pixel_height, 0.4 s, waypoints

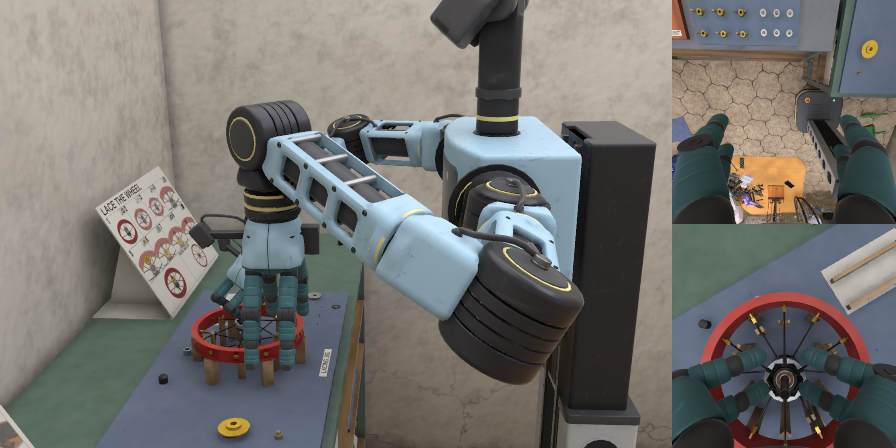R -201 571 1268, -33 92 22, 58 1 82, 29, tips 19 -22 109, 19 23 109, -19 22 109, -19 -22 109. L -71 349 726, 0 100 0, 8 0 100, 112, tips 19 66 131, 19 -66 131, -19 -66 131, -19 66 131. Base. Camera 683, -1 30 95, 100 2 0

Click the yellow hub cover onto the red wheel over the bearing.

R237297141500500500499t500500500i500500500m500500500r500500500
